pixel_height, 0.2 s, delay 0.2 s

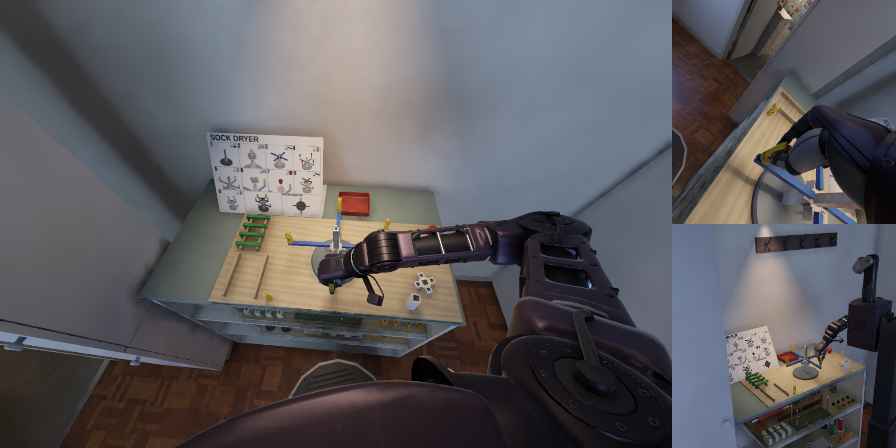R -12 540 215, -2 100 5, -99 -3 12, 2, tips 14 29 104, 14 48 105, 5 38 53, -9 36 47, -18 35 43. Base. Camera 709, 0 80 60, 100 0 0

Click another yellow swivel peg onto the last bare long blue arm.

R331285157500500500498t500512496i502489496m500500500r500500500l500500500 B500500500
